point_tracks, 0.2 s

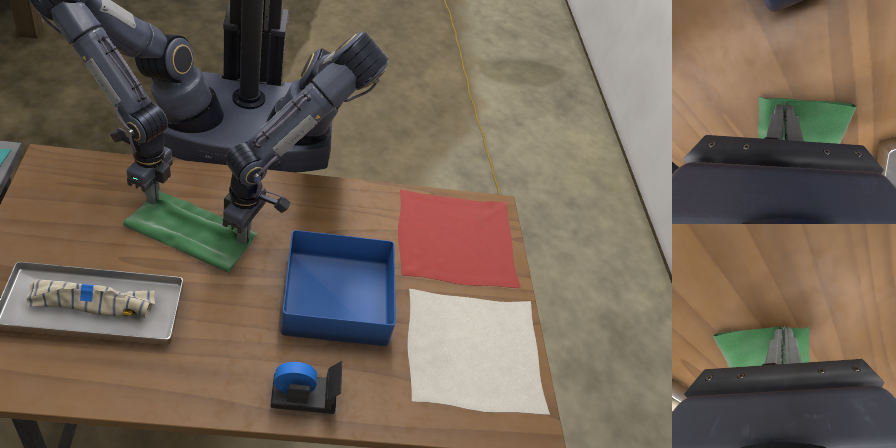R -432 -64 1681, -13 68 72, 41 -63 66, 3. L -211 29 1631, -12 68 72, -42 62 -66, 3. Base. Camera 1248, 12 -68 -73
0: (148.4, 158.1, 1.594)
1: (148.8, 198.9, 1.674)
2: (154.4, 193.1, 1.689)
10: (244.2, 198.5, 1.545)
11: (240.1, 238.7, 1.624)
12: (245.2, 232.3, 1.639)
base: (0.000, 0.000, 0.000)

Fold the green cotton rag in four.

0: (148.1, 157.8, 1.594)
1: (148.4, 198.8, 1.673)
2: (154.4, 192.6, 1.689)
10: (244.3, 198.6, 1.544)
11: (240.5, 238.3, 1.625)
12: (244.9, 232.7, 1.638)
